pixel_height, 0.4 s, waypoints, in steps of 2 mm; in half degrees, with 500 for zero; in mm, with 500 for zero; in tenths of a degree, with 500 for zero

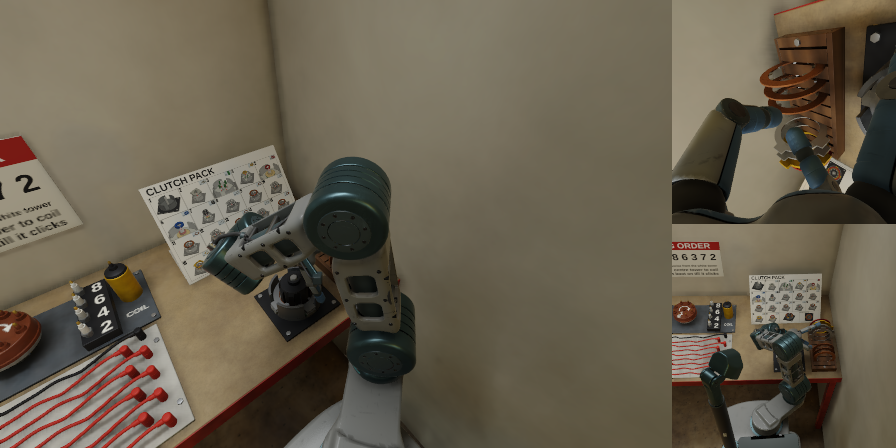R -21 528 537, 51 65 56, -86 33 39, 13, tips 0 -16 157, 124 0 138, 0 16 157, -124 0 139. Base. Camera 1567, 0 64 77, 100 0 0

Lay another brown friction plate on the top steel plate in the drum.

R351235523510541530501t500501499i500500500m500500500r500500500 B500500500
